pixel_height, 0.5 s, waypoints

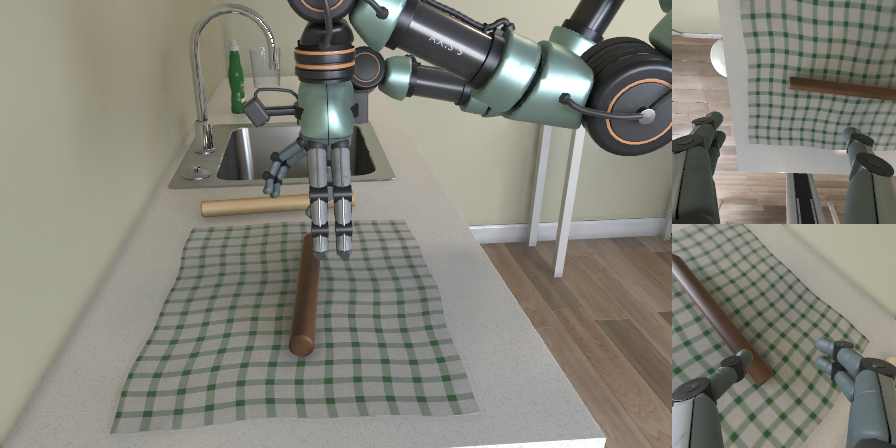R -77 354 890, -50 78 -37, -76 -19 62, 69, tips 0 -44 146, 12 43 147, -12 43 147. L -12 254 591, 0 100 0, -5 0 100, 126, tips 0 75 145, 12 -74 147, -12 -74 147. Base. Camera 453, -1 41 91, 100 2 0

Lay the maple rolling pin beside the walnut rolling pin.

R285176108495543505501t500499500i500500500m500500500 L328213199500500500500 B500500500
